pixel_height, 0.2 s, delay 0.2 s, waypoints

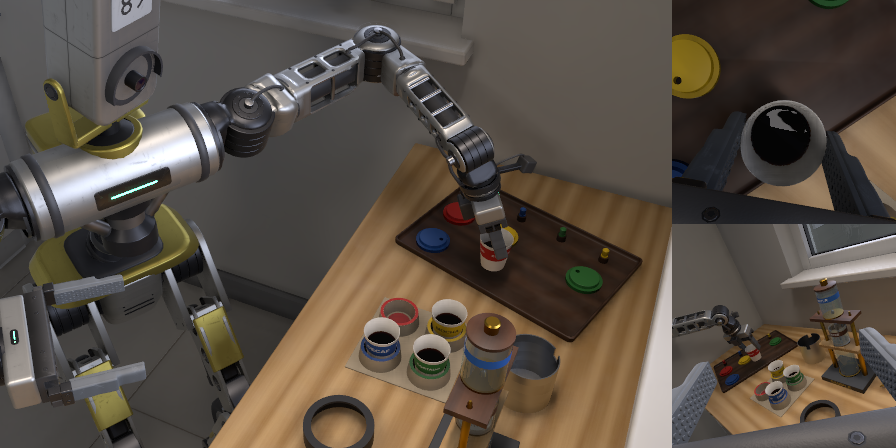R -232 635 573, 93 7 37, 35 14 -92, 110. L 285 929 1045, 33 94 1, 4 0 -100, 58. Base. Camera 1025, 0 65 76, 100 0 0

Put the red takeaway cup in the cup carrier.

R122327389 L449254105500502501497 B500500500
